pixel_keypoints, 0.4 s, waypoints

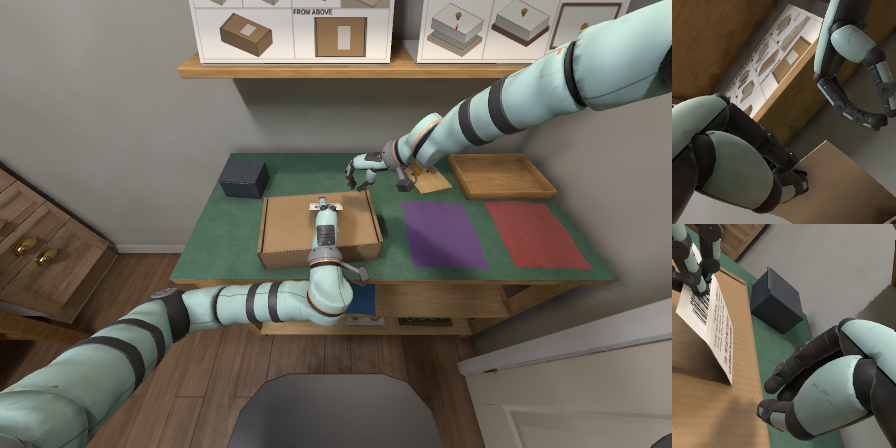R 52 -93 555, -17 54 83, -86 -49 14, 6, tips 13 31 104, 18 49 105, 4 50 105. L -20 -36 510, -8 -45 89, 4 89 46, 0, tips 12 -33 104, 17 -41 105, 3 -43 105. Base. Head 0 43. Camera 537, 0 -62 -79

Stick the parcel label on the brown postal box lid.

R516383515510445511504440512t501508498i500495498m500497499 L493523527491489521490477521t501489496i500508497m500503499 B500500500 E499500
